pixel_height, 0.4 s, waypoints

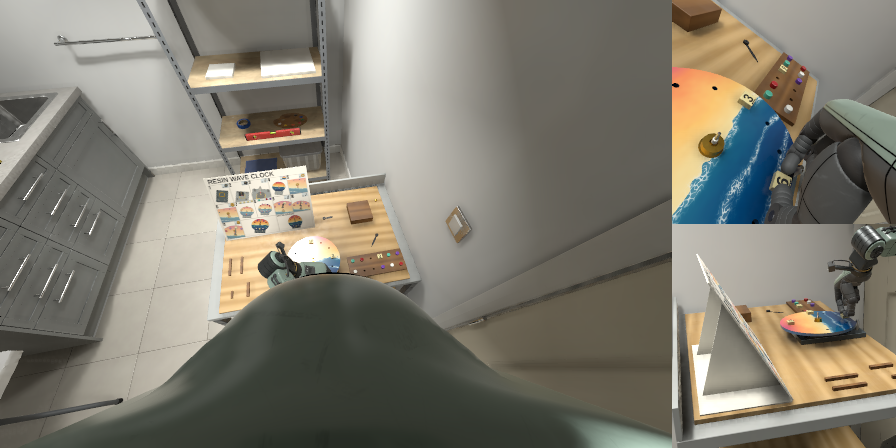R -79 904 304, 0 100 0, 99 0 12, 6, tips 22 37 129, 24 71 131, 8 54 76, -14 51 67. Base. Camera 968, 0 85 53, 100 0 0

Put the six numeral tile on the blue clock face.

R316278061500499500503t500497500i499503500m500500502r500500501 B500500499
